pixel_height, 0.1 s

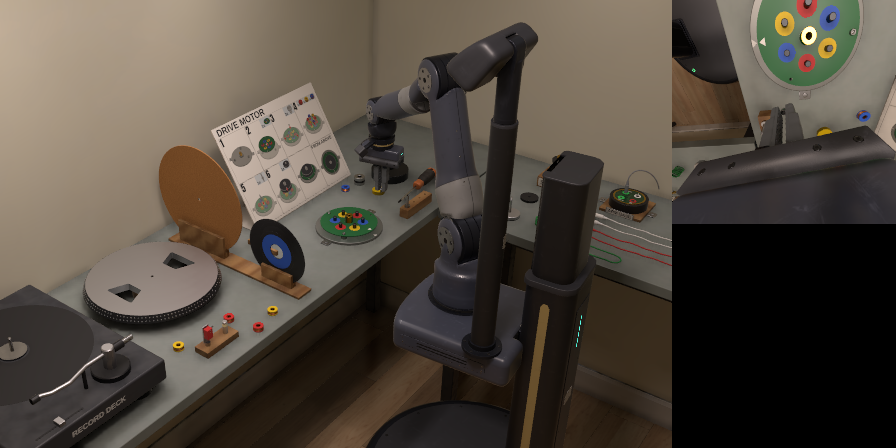R 120 1156 2128, 1 100 0, -90 1 43, 8. Base. Camera 1261, 0 51 86, 100 0 0

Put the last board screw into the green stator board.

R373192088500494501492 B500500500
